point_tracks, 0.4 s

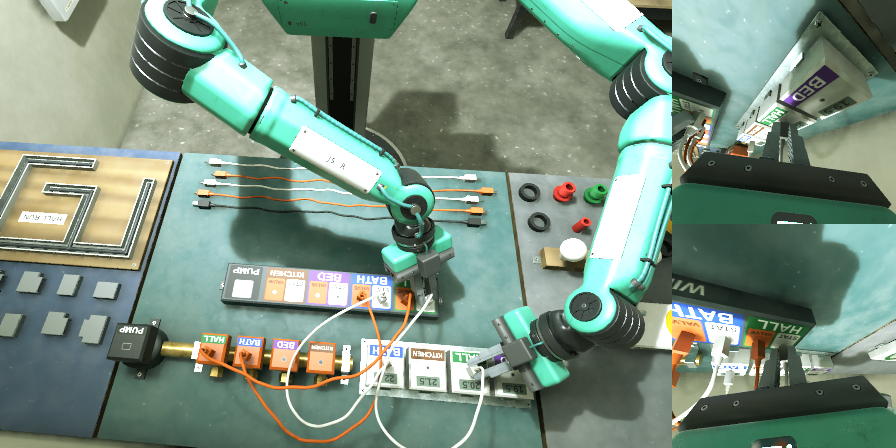R 163 129 701, 25 83 49, 90 -39 19, 12. L 238 239 644, -57 55 61, 35 84 -42, 12. Base. Camera 747, 0 -44 -90
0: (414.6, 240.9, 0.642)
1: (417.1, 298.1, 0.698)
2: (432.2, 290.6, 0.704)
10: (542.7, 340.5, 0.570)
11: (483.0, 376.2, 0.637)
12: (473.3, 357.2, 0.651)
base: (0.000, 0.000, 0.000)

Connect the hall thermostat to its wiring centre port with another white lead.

0: (413.4, 245.5, 0.655)
1: (418.1, 299.1, 0.715)
2: (427.3, 294.5, 0.718)
10: (537.3, 342.3, 0.582)
11: (477.7, 373.0, 0.653)
12: (471.8, 361.4, 0.661)
